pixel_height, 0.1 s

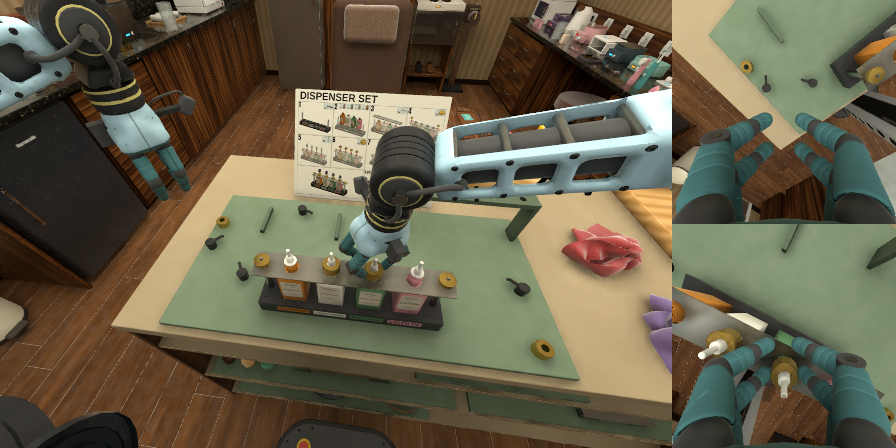R 60 385 262, -5 99 15, 93 0 36, 16, tips 18 -17 130, 19 16 129, -19 22 131, -19 -22 131. L -292 289 355, -1 100 0, 67 0 -74, 23, tips 19 19 131, 19 -20 131, -19 -20 131, -19 20 131. Base. Camera 547, 0 74 67, 100 0 0

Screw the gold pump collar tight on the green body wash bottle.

R372257162500538500484t500512495i500481491m500474489r500526489 L168182259t500500500i500500500m500499500r500500500 B500500500
